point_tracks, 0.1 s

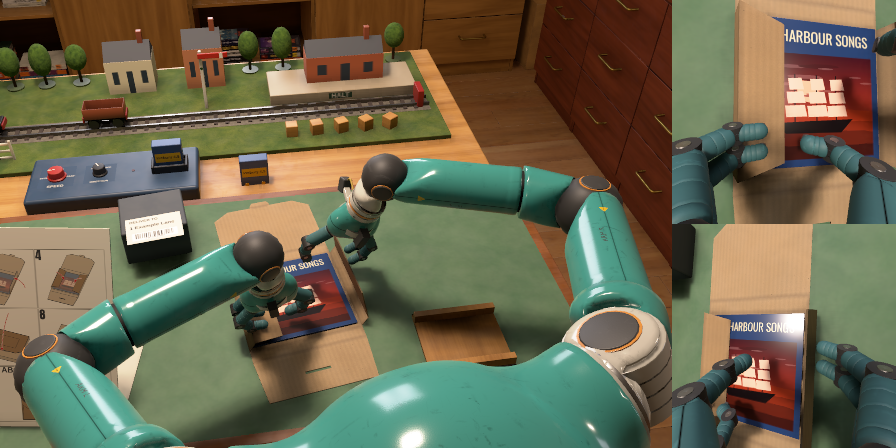R -11 55 1267, -37 54 76, 89 -4 46, 69, tips 0 -43 143, 12 43 144, -12 43 144. L -101 156 1204, 3 47 88, 96 -25 10, 31, tips 0 25 130, 12 -23 130, -12 -23 130. Base. Camera 920, 0 -76 -65
0: (355.0, 217.1, 1.176)
1: (306.1, 255.6, 1.247)
2: (350.9, 252.5, 1.288)
3: (0.000, -0.043, 0.143)
4: (0.012, 0.043, 0.144)
5: (-0.012, 0.043, 0.144)
10: (266.9, 287.5, 1.099)
11: (289.7, 311.4, 1.207)
12: (260.5, 319.4, 1.202)
13: (0.000, 0.025, 0.130)
14: (0.012, -0.023, 0.130)
15: (-0.012, -0.023, 0.130)
base: (0.000, 0.000, 0.000)

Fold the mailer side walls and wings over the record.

0: (354.9, 209.1, 1.175)
1: (297.4, 246.6, 1.234)
2: (347.3, 246.6, 1.288)
3: (0.000, -0.053, 0.146)
4: (0.012, 0.053, 0.147)
5: (-0.012, 0.053, 0.147)
10: (266.8, 287.9, 1.099)
11: (289.8, 311.6, 1.208)
12: (260.4, 319.7, 1.203)
13: (0.000, 0.024, 0.130)
15: (-0.012, -0.025, 0.131)
